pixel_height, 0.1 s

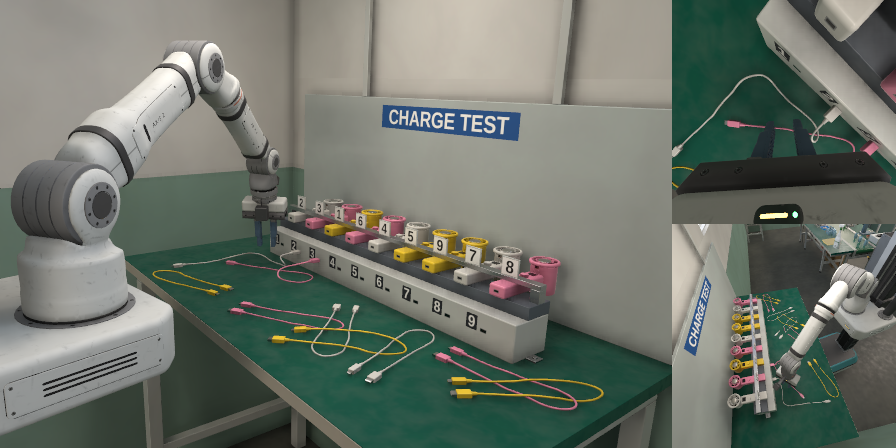R -175 402 1458, 2 99 17, 99 0 -11, 26. Base. Camera 472, 1 23 97, 100 -2 0

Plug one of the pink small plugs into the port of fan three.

R257241067500468500500 B500500500
